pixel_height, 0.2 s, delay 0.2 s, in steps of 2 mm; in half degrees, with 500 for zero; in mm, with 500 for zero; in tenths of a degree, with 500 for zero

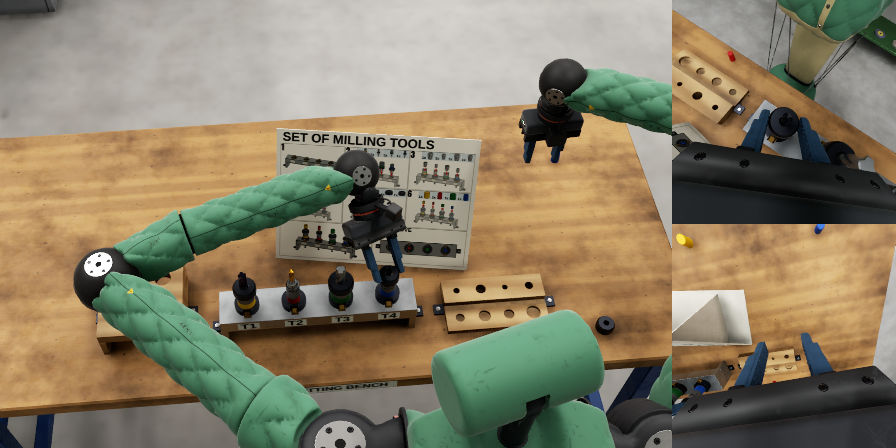R 416 1374 1132, 0 100 0, 99 0 13, 47. L 100 1460 907, 30 74 -60, -89 0 -45, 40. Base. Camera 2426, 0 82 57, 100 0 0

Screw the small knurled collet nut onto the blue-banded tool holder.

R540154526 L387273478500500500490
